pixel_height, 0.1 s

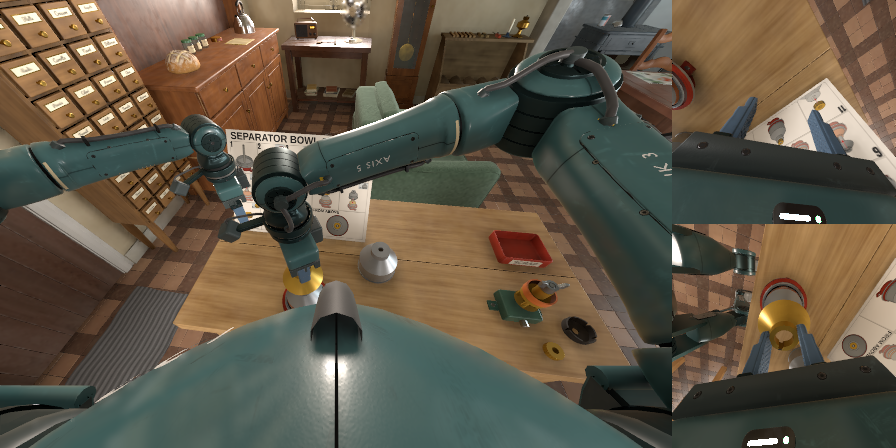R -68 381 212, 0 100 0, -42 0 91, 36. L -246 422 392, 0 100 0, -53 0 85, 72. Base. Head 0 50. Camera 574, 0 77 64, 100 0 0

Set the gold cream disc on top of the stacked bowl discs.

R299275161500500500492 L239211152 B500500500
